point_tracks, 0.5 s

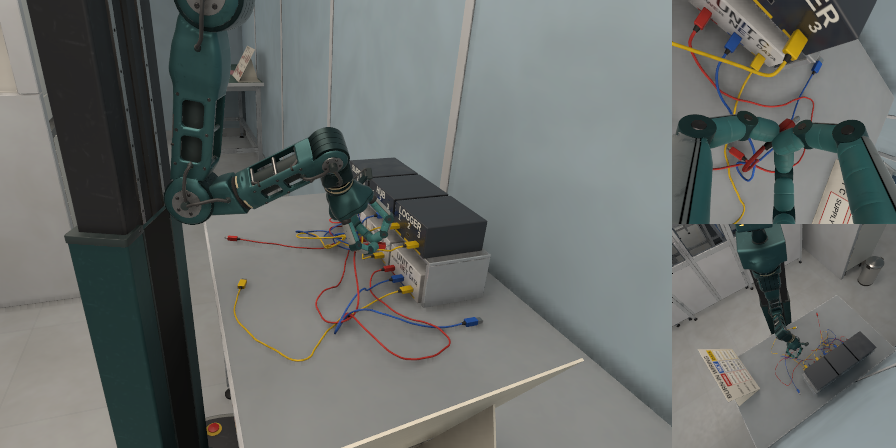R 90 42 941, 55 77 31, 36 12 -93, 4, tips 0 -14 137, -2 -1 130, -14 8 138. Base. Camera 596, 3 -90 -42
0: (346.6, 197.3, 0.904)
1: (376.0, 242.5, 0.953)
2: (381.3, 244.3, 0.930)
3: (0.000, -0.014, 0.137)
4: (-0.002, -0.001, 0.130)
5: (-0.014, 0.008, 0.138)
base: (0.000, 0.000, 0.000)

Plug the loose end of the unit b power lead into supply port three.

0: (322.7, 179.8, 0.973)
1: (349.8, 219.0, 1.038)
2: (355.4, 219.5, 1.022)
3: (0.000, -0.003, 0.129)
4: (-0.004, -0.002, 0.127)
5: (0.002, -0.002, 0.125)
